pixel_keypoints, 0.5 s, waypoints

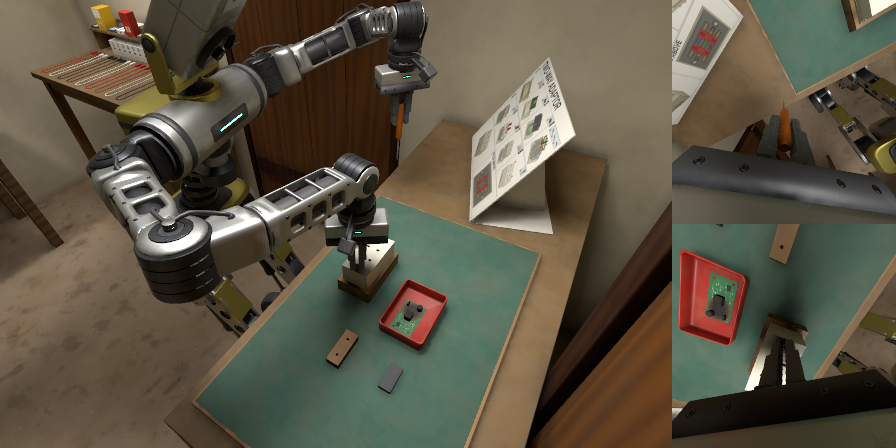R 42 76 750, 5 73 68, -100 5 2, 6. L 148 -246 886, 5 73 69, -97 20 -14, 15. Base. Camera 668, -5 -73 -68

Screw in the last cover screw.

R519489500525557497515554503 L566264500558342501566340499 B500500500
